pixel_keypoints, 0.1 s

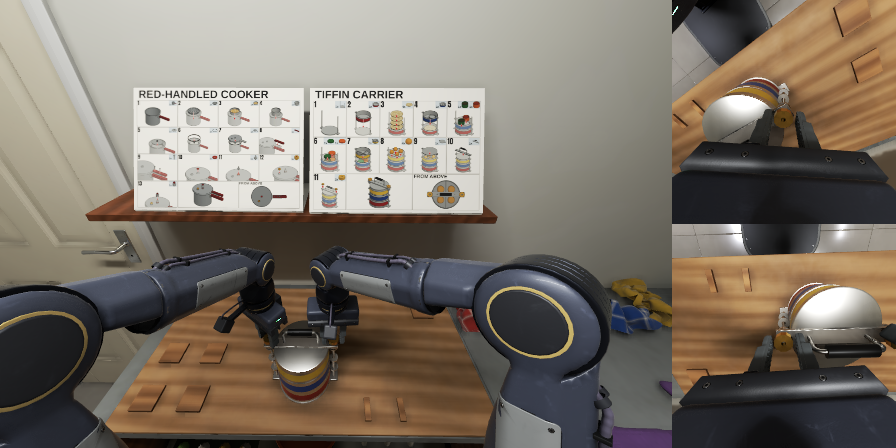R -7 276 586, 0 86 51, -100 3 -4, 32. L -165 275 588, 0 86 51, -80 -31 52, 32. Base. Head 0 31. Camera 722, 0 -86 -51

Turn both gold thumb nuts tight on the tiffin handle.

R496617501505661518487675483 L424616500422664484442668517 B500500500 E499501
